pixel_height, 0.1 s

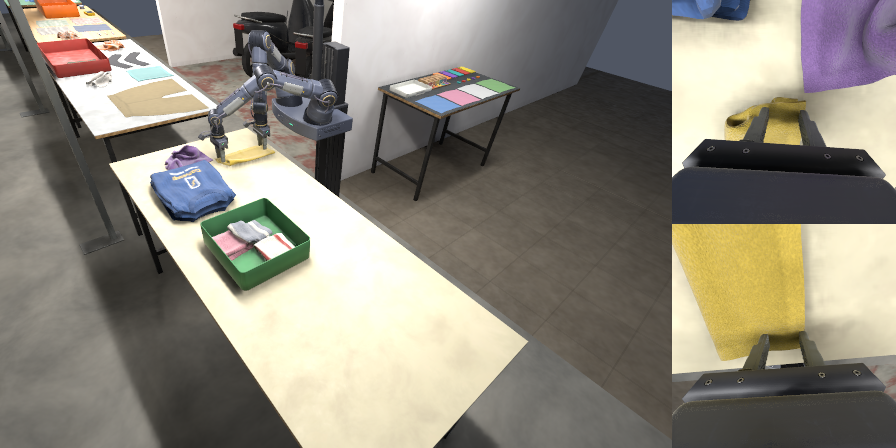R -339 1026 1869, 0 100 1, -63 0 78, 43. L -530 1025 1705, 0 100 0, -63 0 78, 43. Base. Camera 1045, 5 64 76, 100 -8 0

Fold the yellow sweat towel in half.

R261145016500500500498 L220157017500500500501 B500500500
